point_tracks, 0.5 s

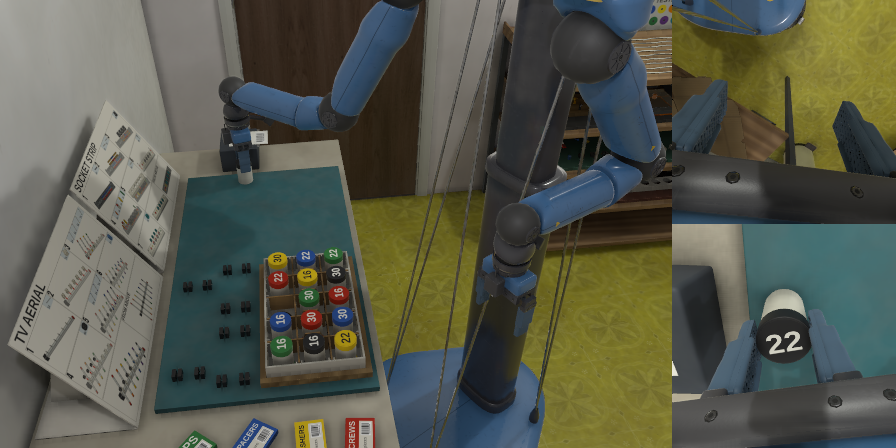R -261 -171 1790, 3 78 62, 31 58 -75, 43. L 327 175 1253, 3 78 62, 54 51 -67, 94. Base. Camera 1042, -3 -78 -62
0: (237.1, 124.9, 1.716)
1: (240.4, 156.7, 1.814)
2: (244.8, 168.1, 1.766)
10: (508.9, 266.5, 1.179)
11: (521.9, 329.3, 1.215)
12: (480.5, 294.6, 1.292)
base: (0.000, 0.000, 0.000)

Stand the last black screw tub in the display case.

0: (235.8, 115.6, 1.698)
1: (239.3, 149.3, 1.792)
2: (243.6, 158.4, 1.753)
